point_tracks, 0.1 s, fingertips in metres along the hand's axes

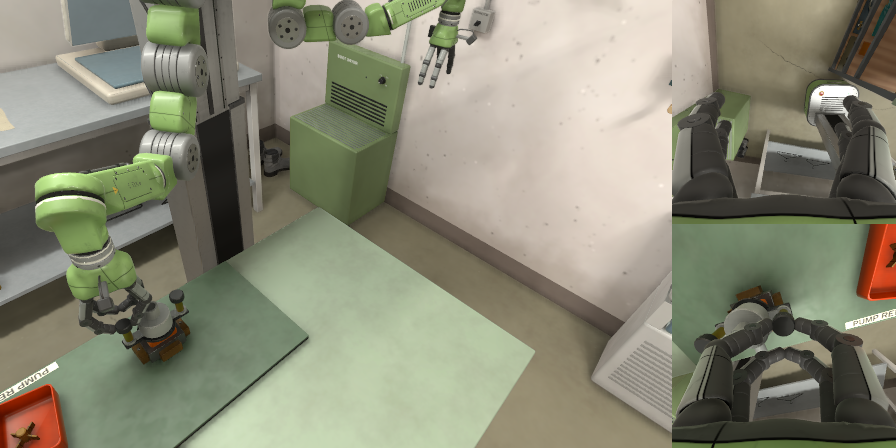R -379 162 722, -8 75 65, -86 28 -42, 21, tips 18 -18 146, 18 18 146, -18 6 142, -18 -6 142. L 308 -461 1266, -8 75 65, -52 53 -67, 126, tips 18 74 147, 18 -74 147, -18 -74 147, -18 74 147. Base. Camera 745, 8 -75 -65
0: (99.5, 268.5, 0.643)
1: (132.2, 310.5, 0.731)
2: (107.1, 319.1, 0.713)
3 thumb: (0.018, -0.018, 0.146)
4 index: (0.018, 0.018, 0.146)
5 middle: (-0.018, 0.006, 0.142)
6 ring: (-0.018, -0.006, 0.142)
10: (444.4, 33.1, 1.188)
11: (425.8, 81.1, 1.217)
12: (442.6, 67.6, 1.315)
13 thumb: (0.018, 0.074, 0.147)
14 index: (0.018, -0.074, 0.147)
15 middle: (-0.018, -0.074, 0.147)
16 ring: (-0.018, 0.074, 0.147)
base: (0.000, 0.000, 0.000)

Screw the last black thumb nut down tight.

0: (99.0, 269.1, 0.643)
1: (131.9, 310.2, 0.732)
2: (106.5, 320.4, 0.712)
3 thumb: (0.018, -0.019, 0.146)
4 index: (0.018, 0.019, 0.146)
5 middle: (-0.018, 0.007, 0.142)
6 ring: (-0.018, -0.007, 0.142)
10: (444.3, 33.0, 1.188)
11: (425.7, 81.0, 1.217)
12: (442.4, 67.5, 1.315)
